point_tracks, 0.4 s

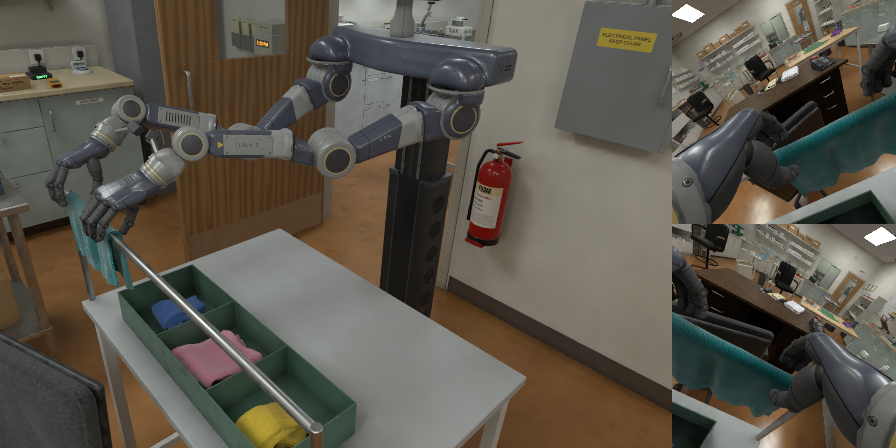R -571 -53 1102, -9 99 14, -69 4 -72, 45, tips 15 17 124, 21 77 125, 4 77 125, -13 77 121, -28 79 110. L -452 10 990, -37 84 40, 69 -3 72, 44, tips 15 -17 124, 21 -77 125, 4 -77 125, -13 -77 122, -28 -79 109. Base. Camera 794, 4 -89 -46
0: (77.8, 144.5, 1.085)
1: (92.0, 199.1, 1.125)
2: (60.9, 199.3, 1.078)
3: (0.015, 0.017, 0.124)
4: (0.021, 0.077, 0.125)
5: (0.004, 0.077, 0.125)
6: (-0.013, 0.077, 0.121)
7: (-0.028, 0.079, 0.110)
10: (119.7, 175.3, 0.942)
11: (123.7, 227.4, 1.013)
12: (90.6, 228.8, 0.967)
13: (0.015, -0.017, 0.124)
14: (0.021, -0.077, 0.125)
15: (0.004, -0.077, 0.125)
16: (-0.013, -0.077, 0.122)
17: (-0.028, -0.079, 0.109)
base: (0.000, 0.000, 0.000)

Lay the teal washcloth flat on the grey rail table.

0: (77.4, 147.7, 1.088)
1: (91.6, 202.1, 1.128)
2: (60.5, 202.3, 1.081)
10: (119.1, 178.8, 0.944)
11: (123.0, 230.6, 1.015)
12: (90.1, 232.1, 0.969)
13: (0.015, -0.018, 0.124)
16: (-0.012, -0.077, 0.122)
